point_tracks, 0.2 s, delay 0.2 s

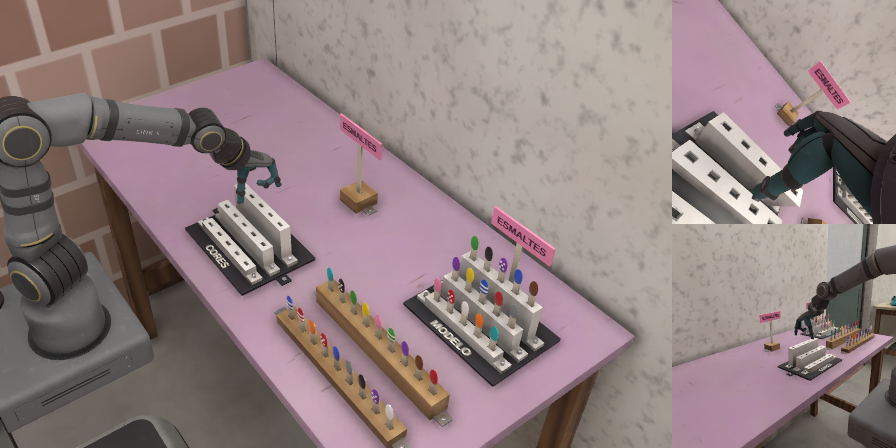R -153 -67 1477, 1 77 64, 81 -38 45, 52, tips 13 -4 105, 14 84 105, 5 37 74. Base. Camera 1046, 0 -75 -66
0: (254.2, 139.0, 1.400)
1: (243.2, 196.1, 1.460)
2: (274.2, 183.1, 1.493)
3: (0.013, -0.004, 0.105)
4: (0.014, 0.084, 0.105)
5: (0.005, 0.037, 0.074)
base: (0.000, 0.000, 0.000)

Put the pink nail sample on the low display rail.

0: (254.2, 139.0, 1.400)
1: (241.3, 196.8, 1.459)
2: (275.9, 182.4, 1.495)
3: (0.013, -0.010, 0.103)
4: (0.012, 0.090, 0.104)
5: (0.005, 0.037, 0.063)
